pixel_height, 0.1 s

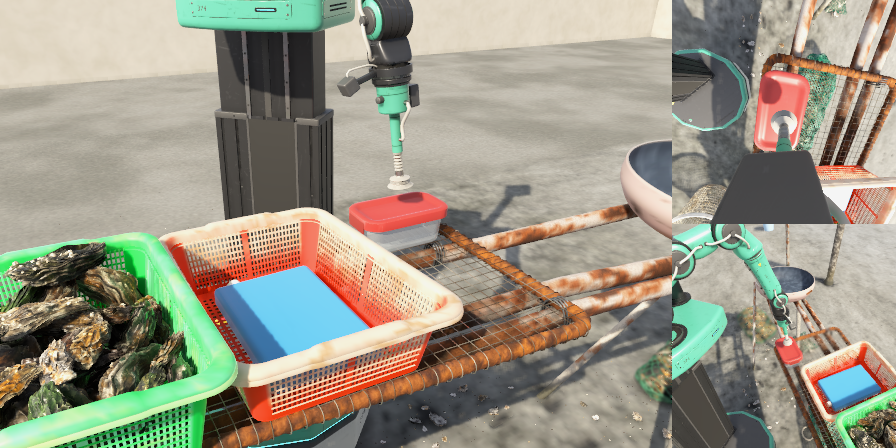R 110 341 890, 12 99 -5, 65 -12 -75, 40. Camera 449, 0 42 91, 100 0 0

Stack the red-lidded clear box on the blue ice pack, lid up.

R400188101501500500460
